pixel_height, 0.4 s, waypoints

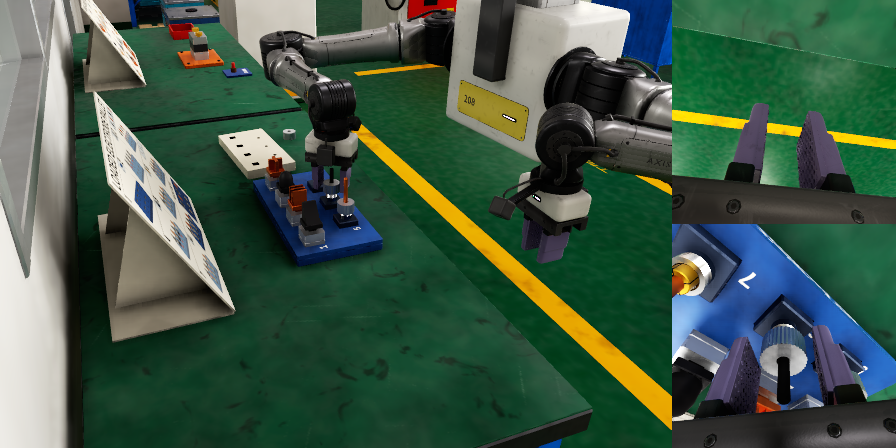R -8 555 1117, 0 100 0, 96 0 -29, 44. L 304 480 755, 0 100 1, -35 0 94, 27. Base. Camera 630, 0 51 86, 100 0 0

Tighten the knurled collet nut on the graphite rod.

R331181075500488499462 L541245150 B500500500
